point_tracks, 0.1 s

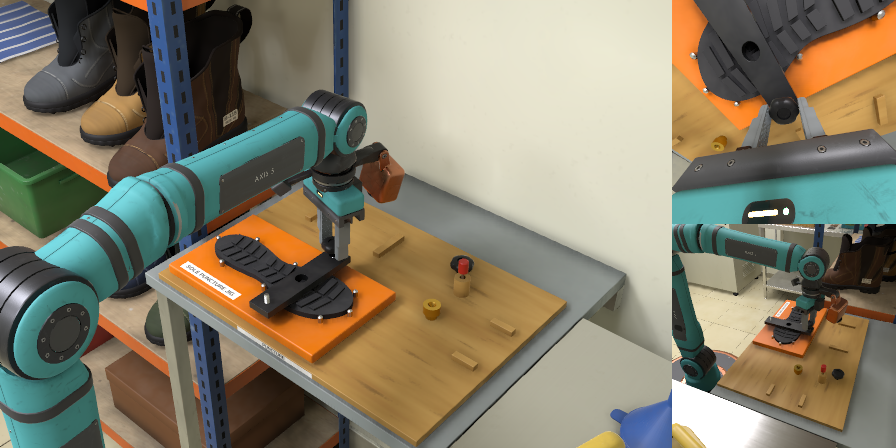R -4 33 1499, 1 81 58, -52 -49 70, 38. Camera 981, -1 -81 -58
0: (332.1, 180.7, 1.429)
1: (342.1, 252.4, 1.479)
2: (323.5, 234.2, 1.519)

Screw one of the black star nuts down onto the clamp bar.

0: (332.1, 180.2, 1.429)
1: (331.1, 251.6, 1.479)
2: (334.1, 233.7, 1.518)
